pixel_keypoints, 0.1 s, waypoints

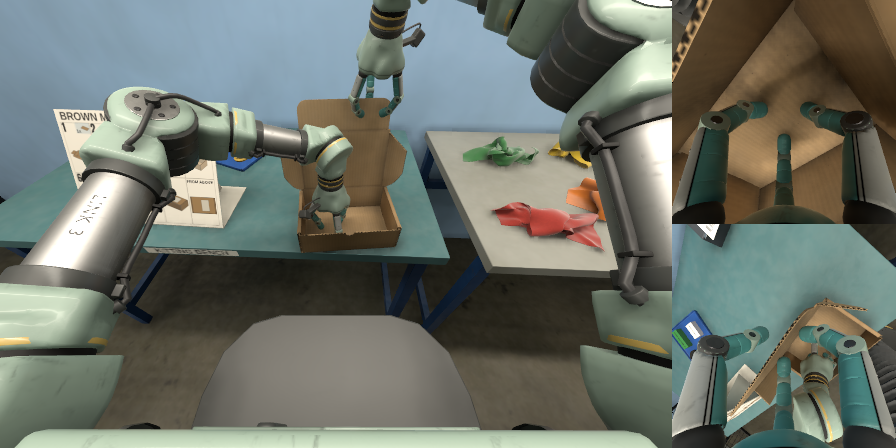R 82 -272 519, -2 41 91, 7 91 -40, 40, tips 0 -28 147, 25 14 146, -24 14 147. L -12 8 637, 0 68 73, -98 -14 13, 43, tips 0 30 146, 26 -15 146, -26 -15 146. Base. Head 0 47. Camera 491, 0 -68 -74

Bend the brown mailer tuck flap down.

R545239501532315495535335506t500508500i494497500m506497500 L494458512483503511507509510t500500500i502499502m499498501 B500500500
